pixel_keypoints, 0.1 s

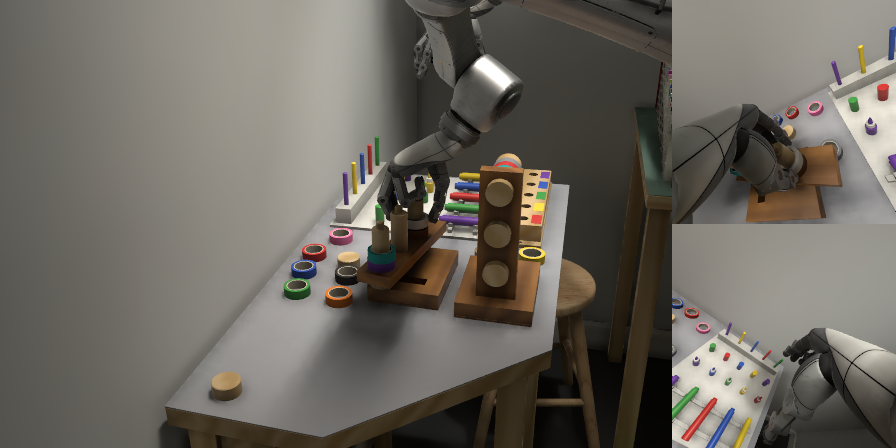R 224 -291 1344, 6 91 42, -95 -8 31, 104, tips 9 -10 133, 25 112 135, 7 113 135, -11 113 131. L 129 -16 1142, 4 91 42, 100 -1 -7, 37, tips 14 -23 134, 26 -77 136, 6 -76 136, -11 -47 60. Base. Camera 558, -5 -91 -42

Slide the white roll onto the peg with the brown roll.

R616174500 L578356490597462490558463490t500501500i500500499m500500500r500501500 B500500500
